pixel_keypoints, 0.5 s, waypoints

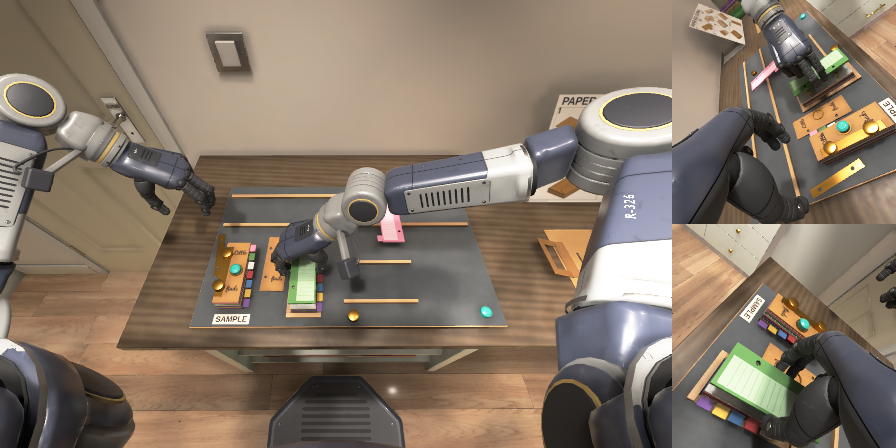R -69 93 563, 0 59 81, -100 0 -1, 49, tips 15 14 124, 24 78 126, 6 78 126, -10 42 57, -22 41 52. L -294 -31 526, 0 59 81, -100 8 -6, 63, tips 15 -8 124, 24 -86 125, 7 -86 126, -10 -41 66, -21 -39 59. Base. Head 0 54. Camera 1479, 0 -58 -81

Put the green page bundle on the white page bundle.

R460517503481564502455564502t500507499i500496499m500497499r500500500l501499501 L316404500327477500373473500t500499500i500501500m500500500r500500499l500500500 B500500500
